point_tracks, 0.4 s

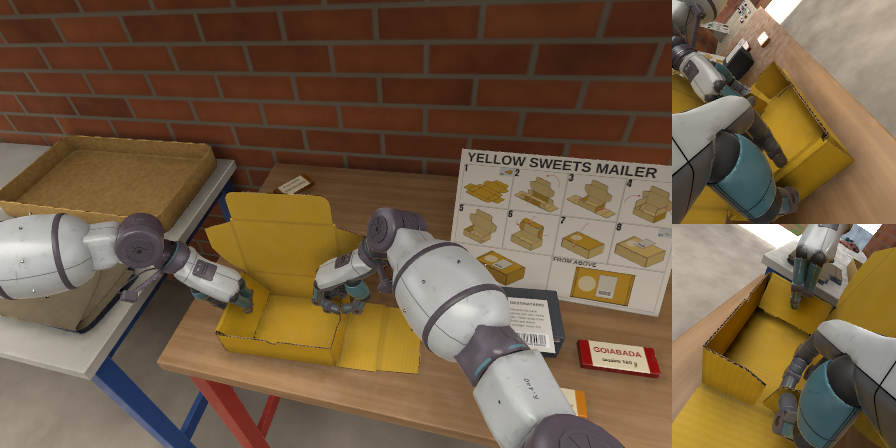R 14 186 946, 10 77 63, -96 -10 27, 0, tips 25 49 132, 29 67 135, 9 57 78. L -221 179 964, 15 55 82, -97 -9 24, 14, tips 22 -35 152, 23 -85 154, 9 -54 88. Base. Camera 835, -12 -71 -69
0: (335.9, 270.6, 0.870)
1: (345.9, 310.5, 0.943)
2: (336.9, 309.0, 0.948)
3: (0.025, 0.049, 0.132)
4: (0.029, 0.067, 0.135)
5: (0.009, 0.057, 0.078)
10: (212.8, 280.9, 0.865)
11: (226.7, 303.9, 0.968)
12: (240.9, 306.0, 0.960)
13: (0.022, -0.035, 0.152)
14: (0.023, -0.085, 0.154)
15: (0.009, -0.054, 0.088)
base: (0.000, 0.000, 0.000)

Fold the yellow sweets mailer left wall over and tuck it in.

0: (336.5, 271.2, 0.872)
1: (346.1, 311.2, 0.945)
2: (337.1, 309.8, 0.951)
3: (0.027, 0.065, 0.123)
4: (0.031, 0.052, 0.125)
5: (0.009, 0.056, 0.078)
10: (201.9, 279.6, 0.873)
11: (226.1, 304.2, 0.971)
12: (237.4, 305.1, 0.960)
13: (0.022, -0.036, 0.152)
14: (0.024, -0.079, 0.153)
